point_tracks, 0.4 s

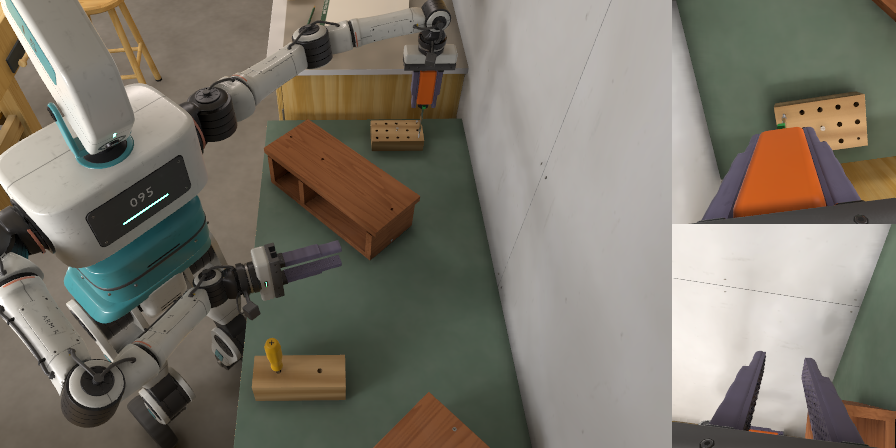R -2 63 1180, 95 -25 19, 1 62 78, 40. L 238 -332 1552, 1 62 78, -100 1 1, 42. Base. Camera 1180, -1 -62 -78
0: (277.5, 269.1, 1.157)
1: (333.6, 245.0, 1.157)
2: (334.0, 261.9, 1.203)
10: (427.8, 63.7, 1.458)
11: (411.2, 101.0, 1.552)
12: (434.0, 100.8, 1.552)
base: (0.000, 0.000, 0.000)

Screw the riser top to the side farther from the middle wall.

0: (277.4, 269.2, 1.157)
1: (333.5, 245.0, 1.156)
2: (333.9, 261.9, 1.203)
10: (428.8, 54.8, 1.437)
11: (413.9, 93.2, 1.531)
12: (433.2, 93.0, 1.531)
